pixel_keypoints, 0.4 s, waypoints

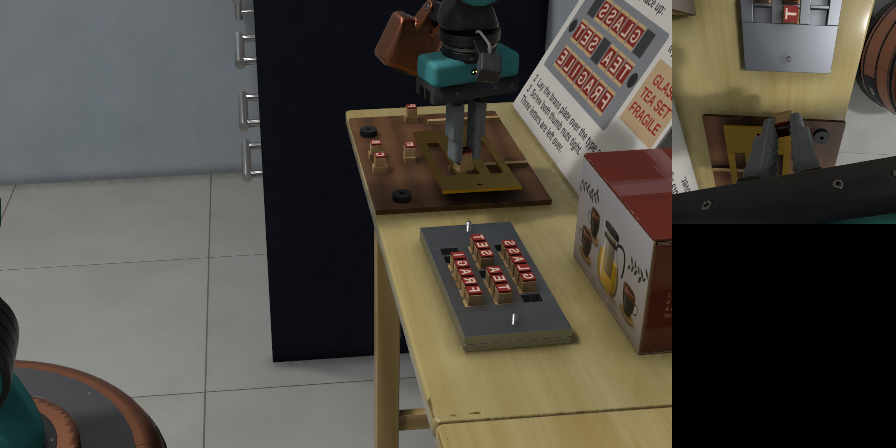R 155 -91 1261, 2 88 47, -93 19 -32, 14. Camera 606, -2 -89 -46

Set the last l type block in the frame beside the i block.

R623322420628471420610473426
